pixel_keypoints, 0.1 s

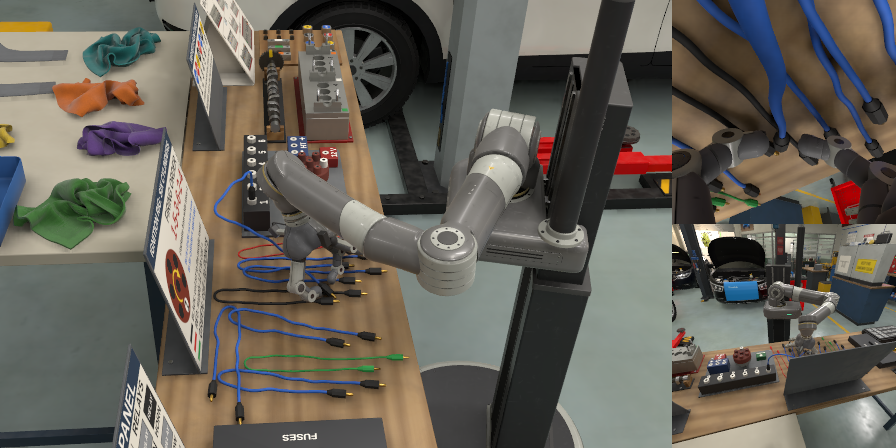R -23 138 1754, 30 84 45, 63 -53 56, 28, tips 0 -27 158, 30 124 157, 0 24 160, -30 125 157. Base. Camera 1171, 3 -80 -60

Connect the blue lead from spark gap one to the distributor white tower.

R471525500482602501494585499t500503500i500500500m500498500r500499500 B500500500
